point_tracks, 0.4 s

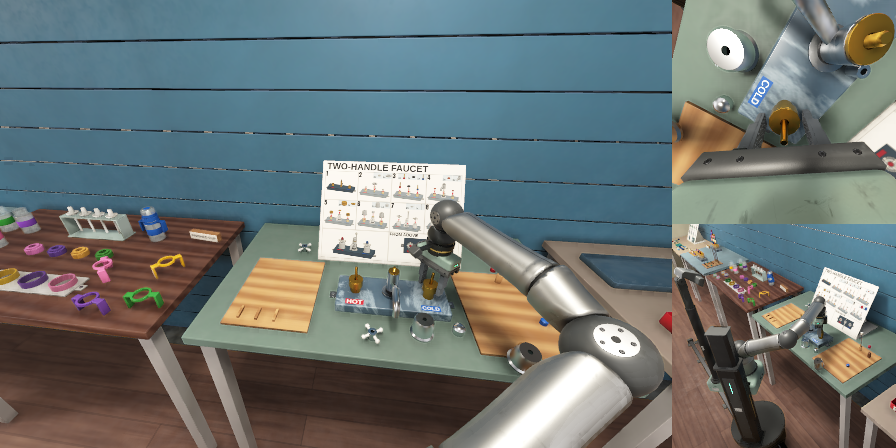R 271 174 756, 0 87 48, -54 -41 74, 51. Base. Camera 595, 0 -87 -49
0: (437.8, 249.2, 0.698)
1: (440.1, 291.4, 0.730)
2: (420.1, 276.9, 0.782)
base: (0.000, 0.000, 0.000)

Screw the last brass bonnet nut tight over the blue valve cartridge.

0: (437.9, 249.4, 0.698)
1: (442.7, 285.0, 0.753)
2: (417.1, 283.0, 0.760)
